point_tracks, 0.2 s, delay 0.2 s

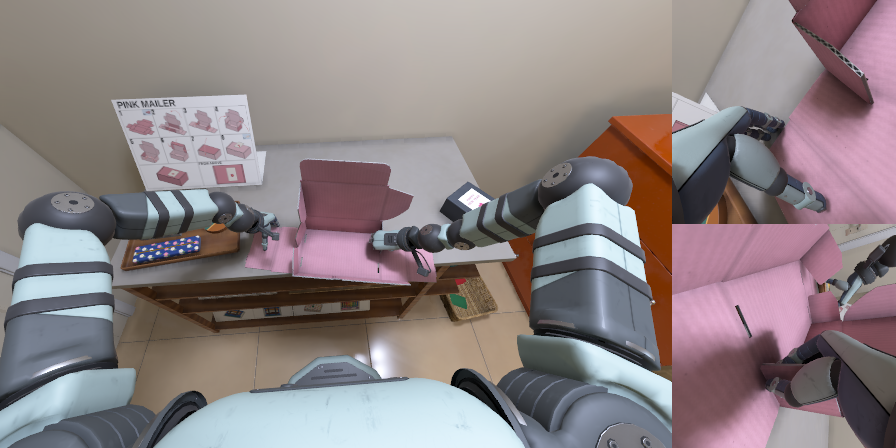R 135 68 773, -1 16 99, -100 -8 0, 0, tips 12 31 104, 17 41 104, 3 42 103, -10 43 101. L -207 36 790, -2 68 74, -18 72 -67, 81, tips 13 11 103, 18 -89 104, 3 -94 105, -11 -90 102. Base. Head -4 56. Camera 1495, 0 -56 -83
0: (386.8, 241.5, 0.654)
1: (381.5, 245.1, 0.773)
2: (375.1, 244.6, 0.773)
3: (0.012, 0.031, 0.104)
4: (0.017, 0.041, 0.104)
5: (0.003, 0.042, 0.103)
6: (-0.010, 0.043, 0.101)
10: (262.6, 207.2, 0.702)
11: (264.1, 246.8, 0.756)
12: (275.2, 223.0, 0.824)
13: (0.013, 0.011, 0.103)
14: (0.018, -0.089, 0.104)
15: (0.003, -0.094, 0.105)
16: (-0.011, -0.090, 0.102)
base: (0.000, 0.000, 0.000)
head: (-0.070, 0.976)

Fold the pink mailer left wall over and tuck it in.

0: (385.8, 240.9, 0.658)
1: (379.2, 244.8, 0.776)
2: (372.9, 244.8, 0.775)
3: (0.016, 0.057, 0.091)
4: (0.016, 0.027, 0.097)
5: (0.004, 0.038, 0.101)
6: (-0.010, 0.040, 0.100)
10: (256.3, 219.0, 0.684)
11: (260.2, 259.5, 0.736)
12: (269.2, 234.0, 0.805)
13: (0.013, 0.011, 0.104)
14: (0.019, -0.089, 0.104)
15: (0.003, -0.089, 0.106)
